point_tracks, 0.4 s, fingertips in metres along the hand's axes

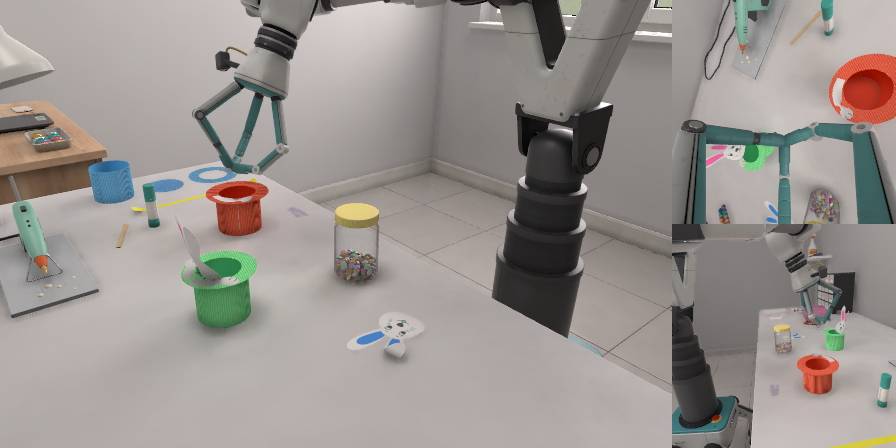R -167 -63 800, -36 93 12, 76 21 62, 0, tips 0 -4 167, 4 3 168, -5 4 168. Base. Camera 413, 0 -91 -42
0: (252.3, 106.4, 0.786)
1: (219.9, 179.7, 0.794)
2: (231.5, 183.1, 0.807)
3 thumb: (0.000, -0.004, 0.167)
4 index: (0.004, 0.003, 0.168)
5 middle: (-0.005, 0.004, 0.168)
base: (0.000, 0.000, 0.000)

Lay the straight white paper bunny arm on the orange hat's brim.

0: (218.8, 97.3, 0.850)
1: (210.6, 168.9, 0.888)
2: (222.3, 168.7, 0.897)
3 thumb: (0.000, 0.003, 0.163)
4 index: (-0.006, -0.004, 0.162)
5 middle: (0.004, -0.002, 0.162)
